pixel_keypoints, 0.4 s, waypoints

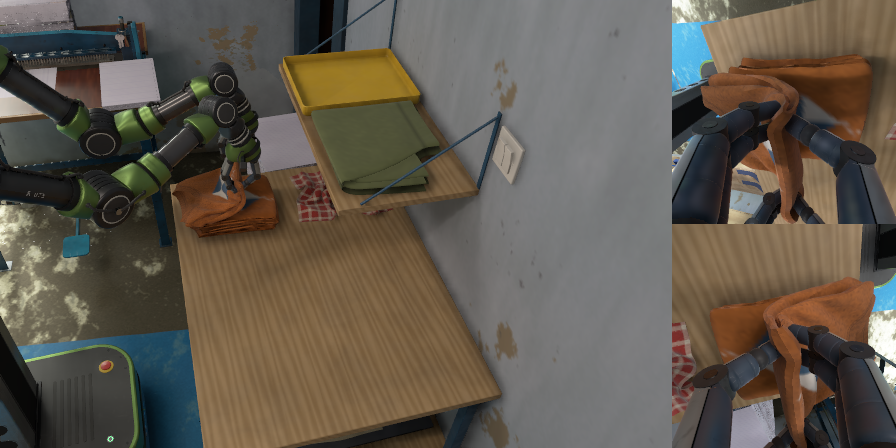R -260 -102 1601, -19 76 62, -96 -1 -28, 1, tips 0 -7 141, 12 11 145, -12 11 145. L -289 -191 1693, -28 77 58, 96 18 23, 2, tips 0 8 141, 12 -11 145, -12 -12 145. Base. Camera 2057, 6 -72 -70

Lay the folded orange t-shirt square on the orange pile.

R416396514414451512409451514t500516492i500484493m500484493 L415354514409407512404406513t500484492i500516493m500515493 B500500500
